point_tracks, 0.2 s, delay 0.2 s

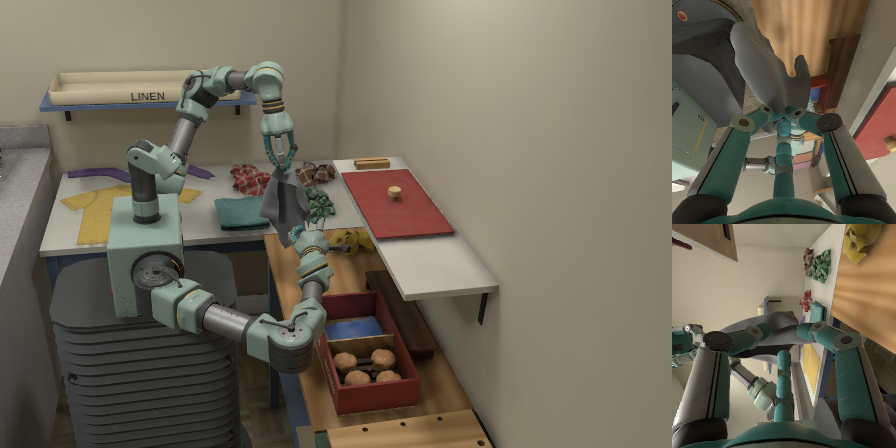R -73 14 1845, -9 -44 89, -52 78 33, 34, tips 0 -25 147, 22 13 146, -21 13 146. L -146 -164 1842, 15 95 29, 82 -28 50, 1, tips 0 9 147, 7 -5 148, -8 -4 148. Base. Camera 1156, 4 -87 -49
0: (311.4, 248.6, 1.738)
1: (313.9, 220.5, 1.836)
2: (303.9, 235.7, 1.854)
3: (0.000, -0.025, 0.147)
4: (0.022, 0.013, 0.146)
5: (-0.021, 0.013, 0.146)
10: (275.2, 121.6, 1.807)
11: (285.9, 163.4, 1.847)
12: (279.3, 165.2, 1.837)
13: (0.000, 0.009, 0.147)
14: (0.007, -0.005, 0.148)
15: (-0.008, -0.004, 0.148)
base: (0.000, 0.000, 0.000)

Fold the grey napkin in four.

0: (310.3, 245.1, 1.757)
1: (313.3, 216.9, 1.854)
2: (303.3, 232.0, 1.874)
3: (0.000, -0.025, 0.146)
4: (0.022, 0.013, 0.147)
5: (-0.022, 0.013, 0.147)
10: (275.1, 121.5, 1.807)
11: (289.9, 162.2, 1.854)
12: (275.1, 166.2, 1.830)
13: (0.000, -0.014, 0.133)
14: (-0.023, 0.013, 0.123)
15: (0.021, 0.012, 0.124)
